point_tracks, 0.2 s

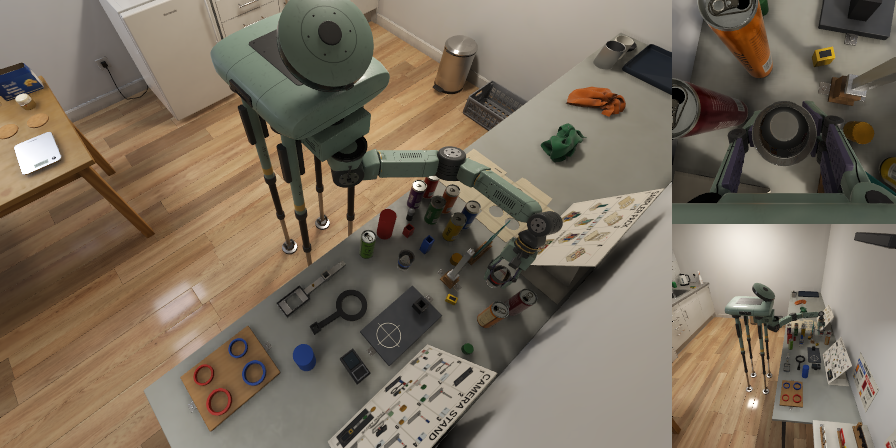R 534 180 1126, -26 74 62, -76 -55 33, 51. Base. Camera 1167, -1 -50 -87
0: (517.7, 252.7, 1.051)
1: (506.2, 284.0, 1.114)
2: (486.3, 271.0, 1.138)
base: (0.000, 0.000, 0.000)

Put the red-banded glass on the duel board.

0: (518.8, 251.8, 1.045)
1: (506.3, 282.7, 1.109)
2: (487.9, 270.7, 1.131)
